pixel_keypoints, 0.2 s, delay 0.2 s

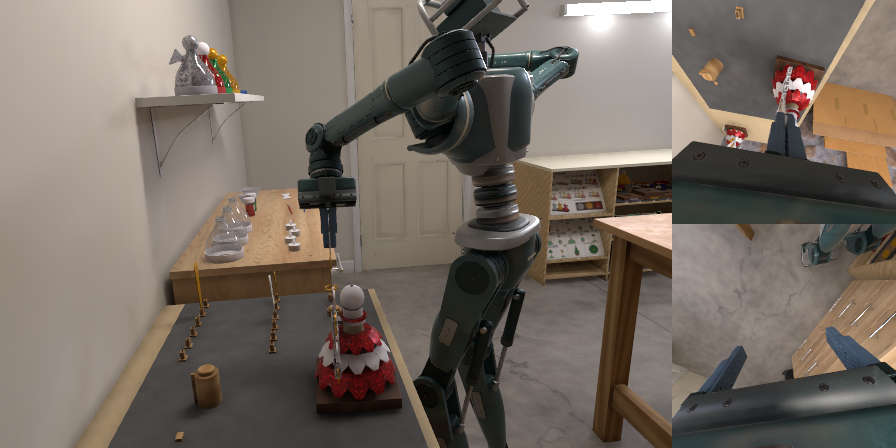R 459 -350 1657, 5 96 26, -64 23 -73, 110. L -12 32 882, 6 96 -27, 100 -5 2, 1. Base. Camera 1306, -5 -96 -26

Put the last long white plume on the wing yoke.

R628300500 L491444497497532497489532497 B500500500
